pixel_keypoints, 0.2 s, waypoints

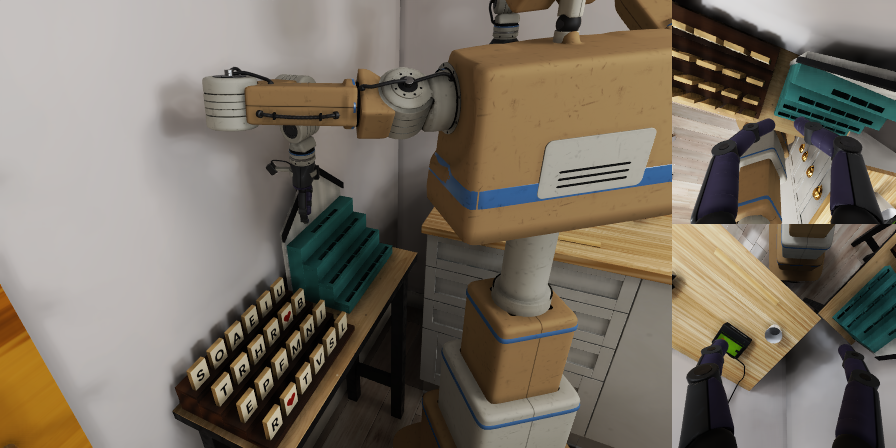R 431 -339 1188, 6 86 51, -98 14 -12, 126, tips 0 -74 146, 0 74 147. L -73 -25 1104, 2 82 58, 9 -58 81, 21, tips 0 20 146, 0 -18 146. Base. Camera 1646, -6 -86 -51

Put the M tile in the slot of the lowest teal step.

R665238500685305500634314500 L457460480458514484461532479t500500500i500500500 B500500499
